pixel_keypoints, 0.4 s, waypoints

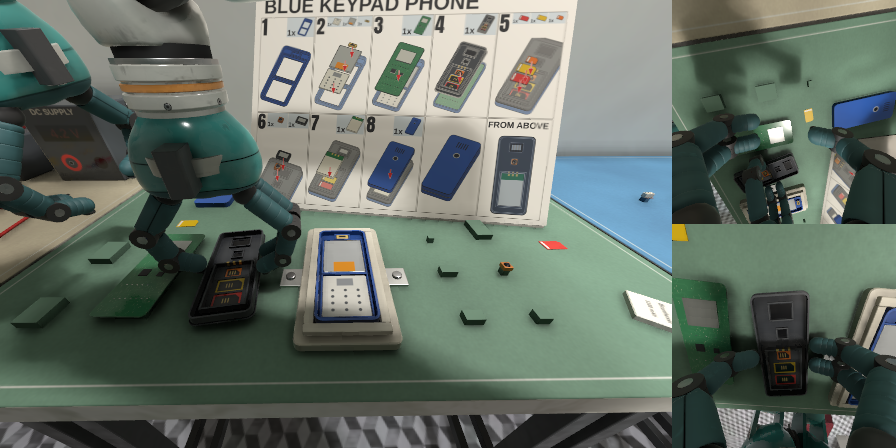R -105 43 247, 0 83 56, 99 -8 13, 49, tips 0 -34 131, 12 33 132, -12 33 132. L -235 -33 249, 0 73 68, 21 -67 71, 47, tips 0 33 130, 12 -31 131, -12 -32 131. Base. Head 17 34. Camera 189, 0 -83 -56

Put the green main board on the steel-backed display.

R361387500368566502428556498t500504499i500495499m500496499 L165240505302425507240484492t500501499i500500500m500500500 B500500500
